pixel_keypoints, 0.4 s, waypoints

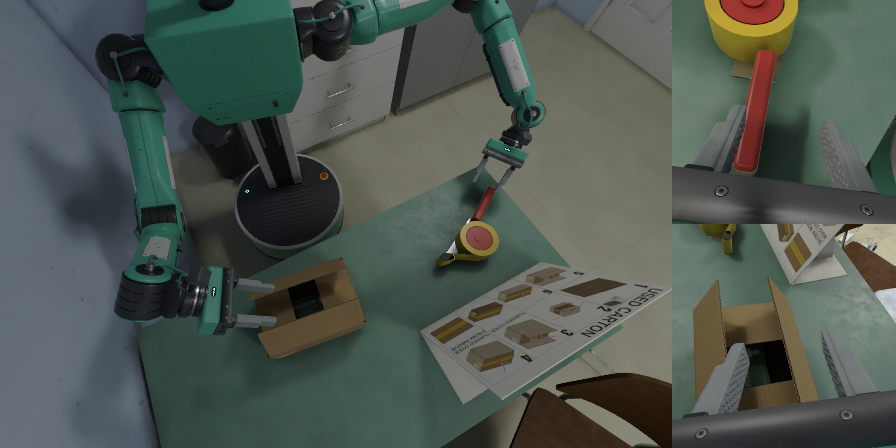R -132 155 587, 85 22 48, 19 73 -66, 60. L 454 -123 913, -37 86 36, -85 -47 25, 60. Base. Camera 1658, -3 -41 -91

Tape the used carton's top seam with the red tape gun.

R366609500 L682381529647427526672445527 B500500500
